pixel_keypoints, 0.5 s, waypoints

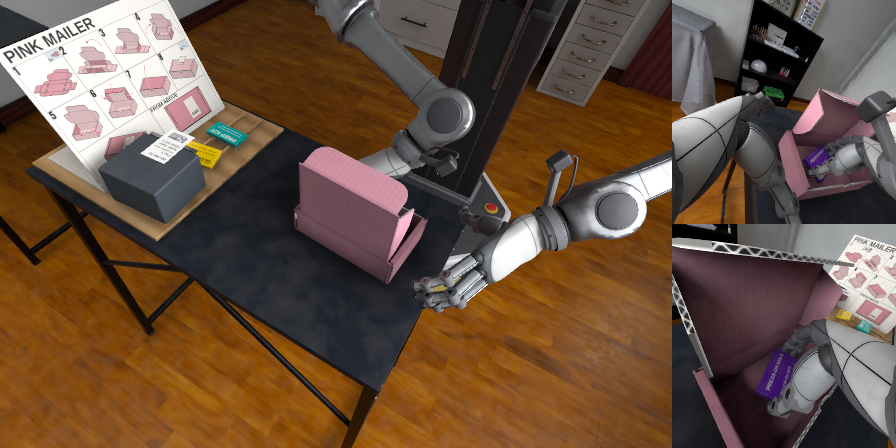R 35 8 700, -11 84 53, -99 -12 -1, 79, tips 11 4 134, 26 100 136, 7 99 136, -11 47 60. L 147 28 625, -74 -6 67, 52 -67 52, 104, tips 6 39 115, 25 -143 112, 6 -143 112, -11 -143 108. Base. Camera 1308, 7 -63 -78

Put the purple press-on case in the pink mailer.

R529407496550508496490498496t500499500i500501500m500501500r500500500 Lt500499501i500500500m500501501r500501501 B500500500
